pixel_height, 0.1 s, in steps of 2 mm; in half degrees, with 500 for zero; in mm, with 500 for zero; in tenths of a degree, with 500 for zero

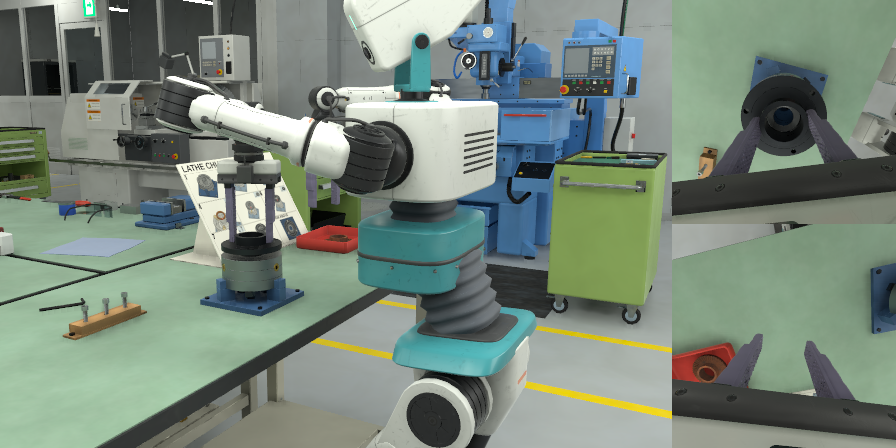R -32 278 1697, 0 100 0, -77 0 -64, 64. L -186 311 1428, 0 100 -1, 99 0 -13, 70. Base. Camera 1256, 0 20 98, 100 0 0

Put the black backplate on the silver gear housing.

R323200489500500500501 L250238470500500500490 B500500500
